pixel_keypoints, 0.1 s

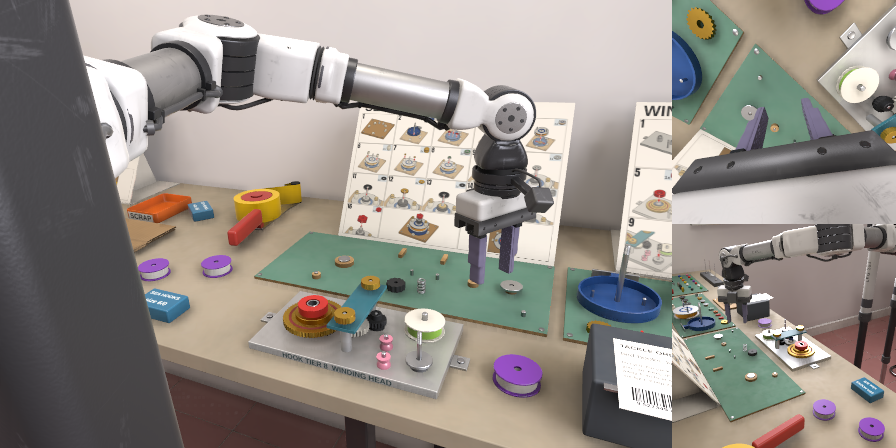R 227 65 700, 5 93 37, -87 23 -44, 48. Base. Camera 411, -5 -92 -38

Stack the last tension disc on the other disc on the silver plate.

R675448556684550553653568555 B500500500
